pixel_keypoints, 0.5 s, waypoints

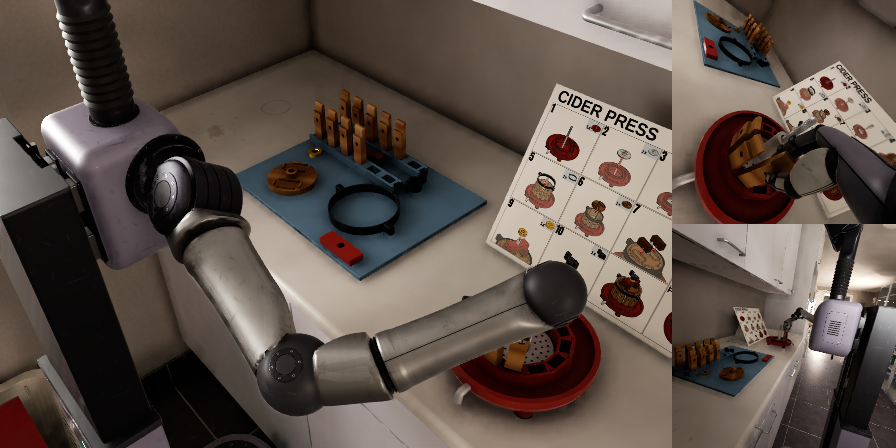R 251 141 971, -1 74 67, 33 -63 70, 10, tips 12 27 104, 19 49 105, 5 49 106, -8 36 47. Base. Camera 868, -7 -78 -63

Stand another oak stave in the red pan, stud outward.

R706566503686668506688652499t500511497i499495498m500493497r500500500 B500500500
